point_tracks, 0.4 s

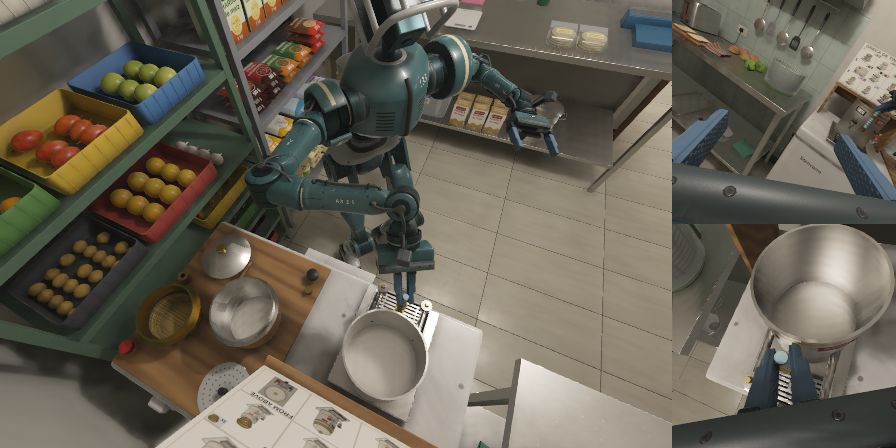R 147 158 639, 9 95 31, -100 9 0, 12. L 586 -220 875, -3 88 -47, -98 -12 -16, 110. Base. Camera 863, -6 -53 -84
0: (402.8, 245.0, 0.602)
1: (411.2, 296.2, 0.639)
2: (396.1, 297.5, 0.640)
10: (524.3, 118.6, 0.932)
11: (515.5, 144.4, 0.865)
12: (554.4, 151.5, 0.885)
base: (0.000, 0.000, 0.000)

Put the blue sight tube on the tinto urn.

0: (402.0, 247.6, 0.611)
1: (409.7, 298.0, 0.648)
2: (396.3, 299.2, 0.649)
